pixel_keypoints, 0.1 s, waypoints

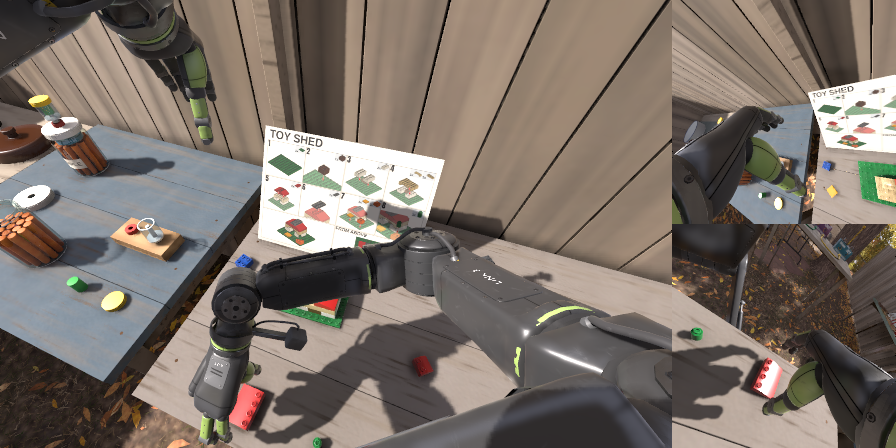R -167 308 511, 0 65 76, -36 71 -60, 90, tips 15 -6 124, 24 99 125, 6 100 126, -10 40 66, -21 39 59. L -187 -161 424, 0 64 77, 26 74 -62, 96, tips 15 12 123, 21 -106 124, 4 -106 125, -13 -107 122, -28 -104 102. Base. Camera 654, 0 -64 -77

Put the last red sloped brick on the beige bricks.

R384738505422712507385817501t500500500i500499500m500500500r500500500l500500500 L336186501371366501372305501 B500500500
